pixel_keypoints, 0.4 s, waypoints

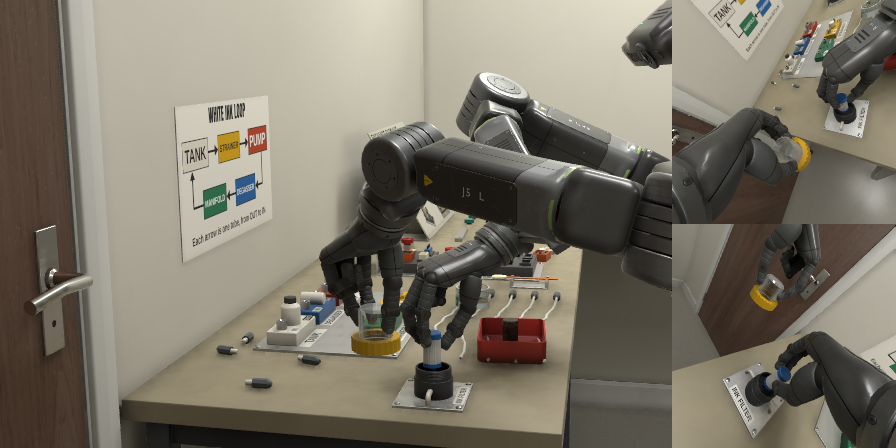R 128 149 1252, -25 96 12, -92 -20 -33, 17, tips 15 29 124, 24 59 125, 6 62 125, -10 43 56, -22 42 51. L 46 109 1114, 8 97 21, 53 13 -84, 31, tips 15 -23 124, 24 -68 125, 6 -69 125, -10 -43 56, -22 -42 51. Base. Camera 445, -2 -99 -17

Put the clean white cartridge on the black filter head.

R619549502603681500587678503t500517495i499492498m500492497r500500500l500500500 L530488500546642505529632494t502472491i498515495m500514495r500501500l501502501 B500500499
